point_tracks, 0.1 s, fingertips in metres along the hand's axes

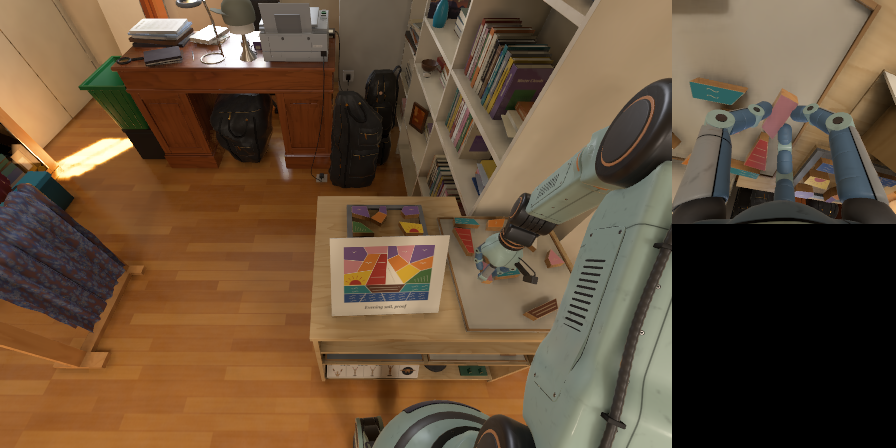R 418 132 802, 0 61 79, -99 -13 10, 21, tips 0 -24 147, 13 9 145, -13 9 145. Base. Camera 798, 0 -60 -80
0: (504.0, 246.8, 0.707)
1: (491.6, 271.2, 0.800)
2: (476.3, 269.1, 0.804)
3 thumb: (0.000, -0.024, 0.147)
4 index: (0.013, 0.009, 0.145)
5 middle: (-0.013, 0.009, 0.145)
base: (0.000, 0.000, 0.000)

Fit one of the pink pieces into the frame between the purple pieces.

0: (485.1, 230.4, 0.737)
1: (472.1, 255.9, 0.830)
2: (462.9, 253.6, 0.834)
3 thumb: (0.000, -0.015, 0.144)
4 index: (0.009, 0.005, 0.143)
5 middle: (-0.009, 0.005, 0.143)
